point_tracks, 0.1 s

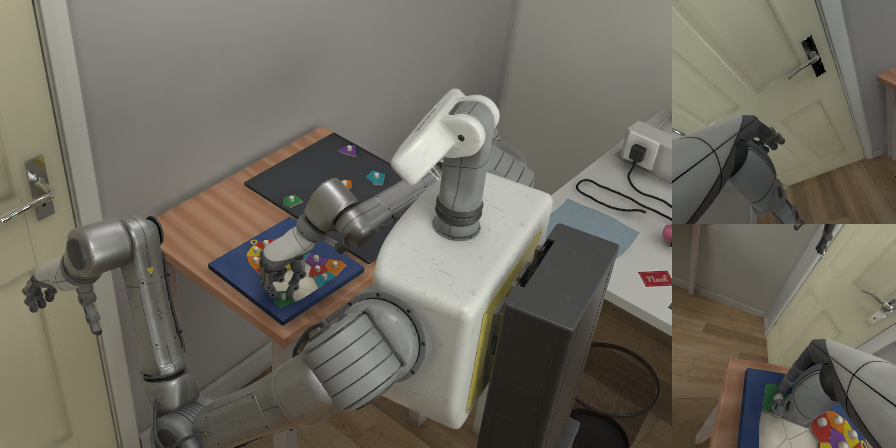R -111 142 1896, -3 78 63, -96 15 -23, 3, tips 16 37 134, 17 63 135, 7 48 77, -11 44 68. L -451 149 1564, -3 78 63, 86 34 -38, 104, tips 9 10 133, 25 -112 135, 6 -113 135, -11 -113 131. Base. Camera 1341, 3 -77 -63
0: (281.1, 247.6, 1.821)
1: (286.8, 290.6, 1.899)
2: (276.2, 292.5, 1.894)
3: (0.016, 0.037, 0.134)
4: (0.017, 0.063, 0.135)
5: (0.007, 0.048, 0.077)
6: (-0.011, 0.044, 0.068)
10: (59.7, 257.6, 1.488)
11: (98.4, 324.5, 1.540)
12: (44.3, 297.0, 1.587)
13: (0.009, 0.010, 0.133)
14: (0.025, -0.112, 0.135)
15: (0.006, -0.113, 0.135)
16: (-0.011, -0.113, 0.131)
base: (0.000, 0.000, 0.000)

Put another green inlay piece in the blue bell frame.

0: (281.2, 247.1, 1.820)
1: (287.0, 290.1, 1.899)
2: (276.0, 292.0, 1.893)
3: (0.016, 0.036, 0.134)
5: (0.007, 0.048, 0.076)
6: (-0.011, 0.044, 0.069)
10: (59.8, 257.6, 1.488)
11: (98.5, 324.5, 1.540)
12: (44.3, 297.0, 1.587)
